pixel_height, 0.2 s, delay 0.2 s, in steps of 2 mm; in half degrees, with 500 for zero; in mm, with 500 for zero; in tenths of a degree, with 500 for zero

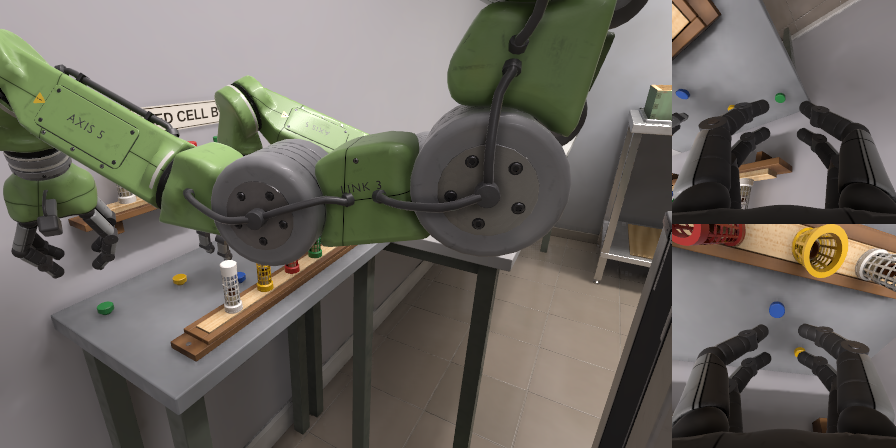R -202 308 658, -24 97 9, -34 0 -94, 32, tips 19 -24 147, 18 24 146, -18 24 146, -18 -24 146. L -368 252 502, -16 94 31, -89 0 -46, 33, tips 18 24 147, 18 -24 147, -18 -25 147, -18 24 147. Base. Camera 1191, 0 38 92, 100 1 0

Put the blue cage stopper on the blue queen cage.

R230259422499497498501t500500500i500500500m500500500r500500500 L076255470500500500501t500500500i500500500m500500500r500500500 B500500500
